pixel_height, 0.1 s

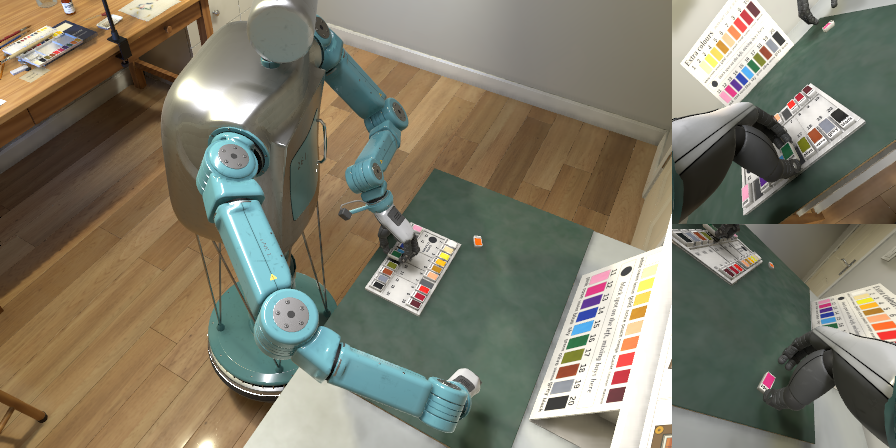R 239 1043 443, 0 100 -1, 70 0 71, 45, tips 16 17 124, 21 76 125, 4 77 125. L 153 1055 829, 0 100 0, -85 0 52, 28, tips 15 -26 124, 21 -69 125, 5 -69 125. Base. Camera 1102, 1 75 66, 100 -1 0

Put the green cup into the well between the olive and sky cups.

R451405048500500500501t500500500i500500500m500500500 L394254040500500499484t502482495i499511497m500506498 B500500500
